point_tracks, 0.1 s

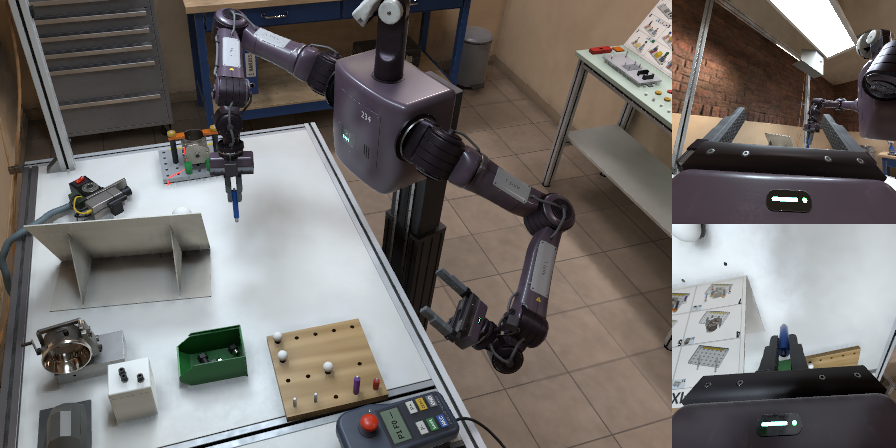R -269 -73 1673, 0 88 48, 100 -5 8, 14. L 208 144 1319, -74 -65 -15, 38 -60 71, 110. Base. Camera 1282, 3 -76 -65
0: (230.1, 153.7, 1.616)
1: (227.4, 195.9, 1.672)
2: (240.2, 195.4, 1.674)
10: (474.7, 327.4, 1.337)
11: (442.1, 271.4, 1.365)
12: (425.5, 313.1, 1.273)
base: (0.000, 0.000, 0.000)

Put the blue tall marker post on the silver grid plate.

0: (230.1, 154.2, 1.614)
1: (228.8, 196.4, 1.670)
2: (238.8, 195.9, 1.672)
10: (474.9, 328.6, 1.336)
11: (442.3, 272.5, 1.364)
12: (425.6, 314.3, 1.272)
